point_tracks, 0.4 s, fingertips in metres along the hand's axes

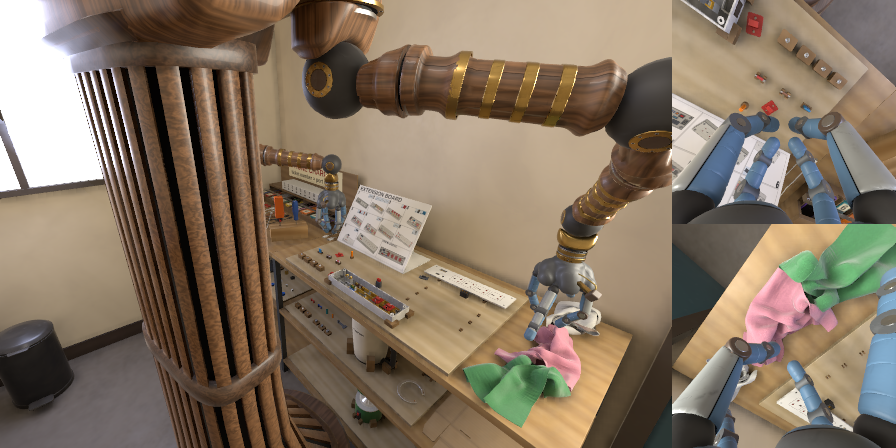R 580 251 837, 0 93 37, -62 -30 73, 23, tips 0 -21 179, 146 0 158, 0 21 179, -142 0 161. L -20 18 1370, -1 93 38, -88 17 -44, 26, tips 0 23 179, 23 0 179, 0 -22 179, -23 0 179. Camera 677, 0 -93 -37
0: (562.1, 277.7, 0.792)
1: (558.8, 320.1, 0.821)
2: (541.1, 312.0, 0.852)
3 thumb: (0.000, -0.021, 0.179)
4 index: (0.146, 0.000, 0.158)
5 middle: (0.000, 0.021, 0.179)
6 ring: (-0.142, 0.000, 0.161)
10: (330.6, 201.3, 1.325)
11: (325.9, 228.1, 1.360)
12: (335.1, 226.3, 1.381)
13 thumb: (0.000, 0.023, 0.179)
14 index: (0.023, 0.000, 0.179)
15 middle: (0.000, -0.022, 0.179)
16 ring: (-0.023, 0.000, 0.179)

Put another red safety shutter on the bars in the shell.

0: (562.0, 277.7, 0.792)
1: (558.8, 320.0, 0.821)
2: (541.1, 312.0, 0.852)
3 thumb: (0.000, -0.022, 0.179)
4 index: (0.145, 0.000, 0.158)
6 ring: (-0.147, 0.000, 0.156)
10: (336.4, 209.2, 1.335)
11: (331.4, 235.3, 1.373)
12: (341.0, 233.8, 1.388)
14 index: (0.022, 0.000, 0.178)
15 middle: (0.000, -0.023, 0.179)
16 ring: (-0.023, 0.000, 0.178)
